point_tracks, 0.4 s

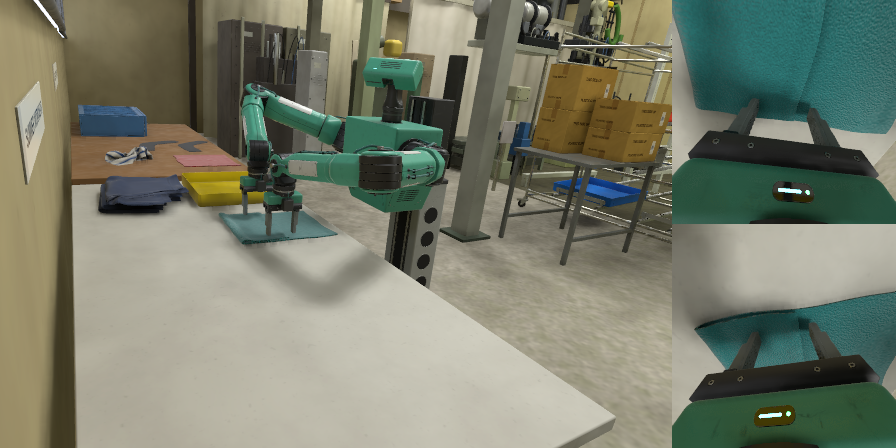R -277 -47 1569, -7 96 29, 87 -8 49, 72. L -172 19 1405, -10 93 35, 87 -8 48, 72. Base. Camera 513, 9 -94 -32
0: (256.6, 175.7, 1.534)
1: (243.0, 210.4, 1.546)
2: (268.2, 208.7, 1.591)
10: (282.5, 192.4, 1.363)
11: (293.7, 227.7, 1.427)
12: (266.2, 230.3, 1.383)
base: (0.000, 0.000, 0.000)

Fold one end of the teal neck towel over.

0: (263.9, 177.2, 1.550)
1: (250.4, 211.6, 1.562)
2: (275.2, 209.8, 1.606)
10: (290.7, 193.9, 1.378)
11: (301.4, 228.7, 1.442)
12: (274.5, 231.4, 1.398)
